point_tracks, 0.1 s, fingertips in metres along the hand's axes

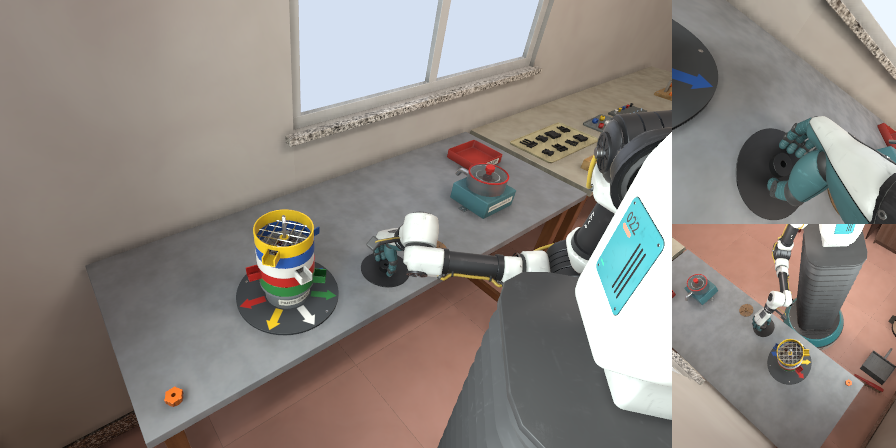R 127 105 1103, -3 78 63, -34 -60 72, 45, tips 15 17 124, 21 77 125, 4 77 125, -13 78 122, -27 80 109. Base. Camera 790, 3 -78 -63
0: (388.7, 228.0, 1.027)
1: (389.0, 271.8, 1.079)
2: (378.6, 255.0, 1.126)
3 thumb: (0.015, 0.017, 0.124)
4 index: (0.021, 0.077, 0.125)
5 middle: (0.004, 0.077, 0.125)
6 ring: (-0.013, 0.078, 0.122)
7 little: (-0.027, 0.080, 0.109)
base: (0.000, 0.000, 0.000)

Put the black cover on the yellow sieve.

0: (388.7, 228.0, 1.027)
1: (388.3, 270.6, 1.082)
2: (379.2, 256.1, 1.123)
3 thumb: (0.015, 0.022, 0.124)
4 index: (0.021, 0.073, 0.125)
5 middle: (0.004, 0.073, 0.125)
6 ring: (-0.013, 0.073, 0.122)
7 little: (-0.027, 0.074, 0.109)
